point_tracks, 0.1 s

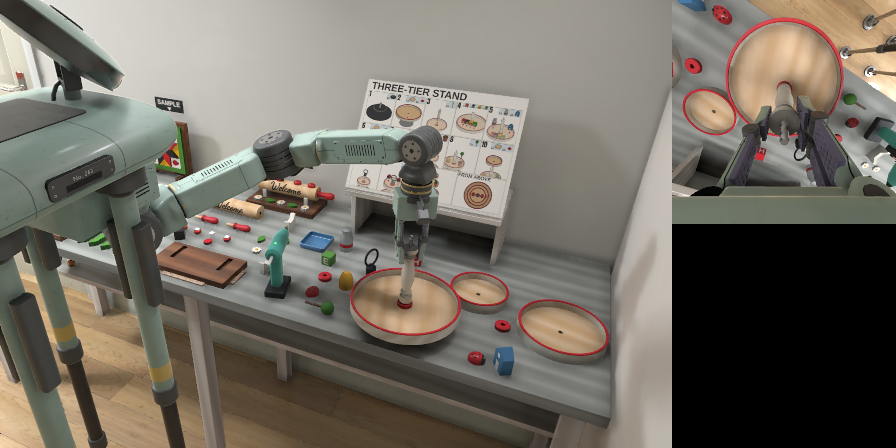R 162 61 1176, -1 87 49, -100 3 -8, 31. Base. Camera 816, 1 -87 -49
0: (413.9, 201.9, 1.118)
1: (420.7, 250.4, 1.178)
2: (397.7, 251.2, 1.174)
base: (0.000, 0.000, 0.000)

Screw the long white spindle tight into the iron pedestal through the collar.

0: (413.8, 202.2, 1.118)
1: (420.5, 251.7, 1.175)
2: (397.8, 250.5, 1.178)
